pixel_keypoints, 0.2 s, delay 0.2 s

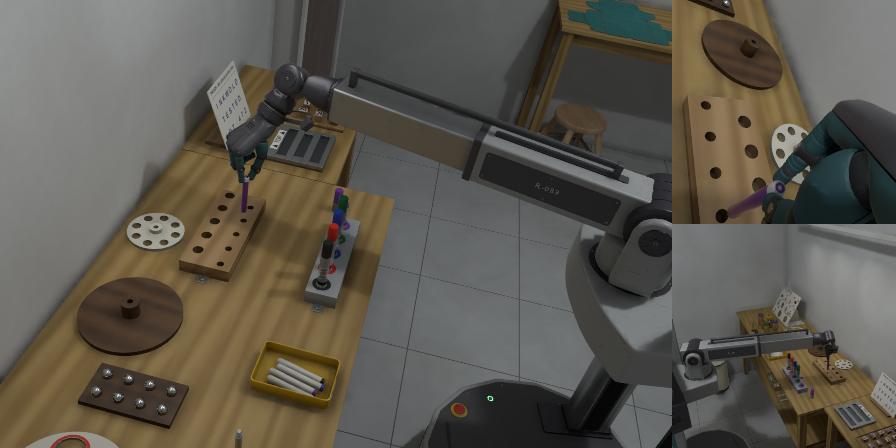R -195 -105 1476, -12 77 63, -81 29 -50, 0, tips 15 38 121, 16 61 122, 7 33 70, -8 29 64, -17 31 56. Camera 1021, 13 -77 -62

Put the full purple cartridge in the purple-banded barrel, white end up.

R438349496t501512496i502489497m500500501r500500499l501500501
